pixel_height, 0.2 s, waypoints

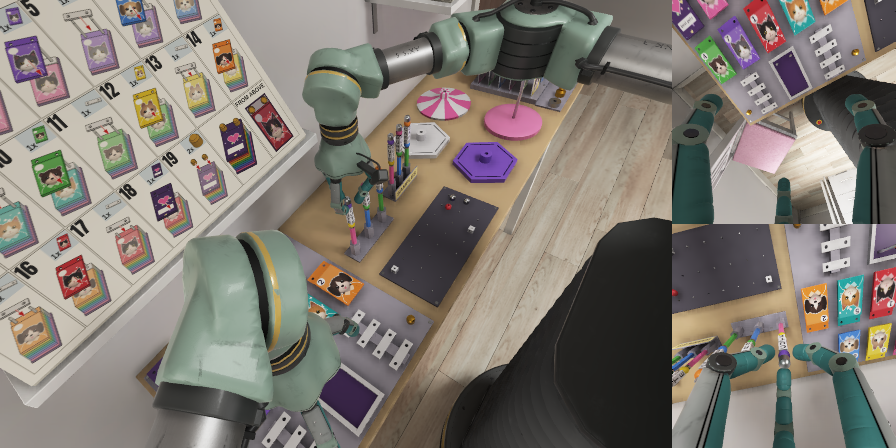R -50 516 457, -3 100 -4, -98 -4 -19, 25, tips 0 -20 147, 18 10 147, -18 10 147. L -91 443 109, 0 100 0, 60 0 80, 142, tips 0 82 147, 71 -41 147, -71 -41 147. Camera 699, -11 79 61, 99 14 0

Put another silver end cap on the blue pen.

R346195193501500499499t500500500i499500500m501500500 L310384257500500500500
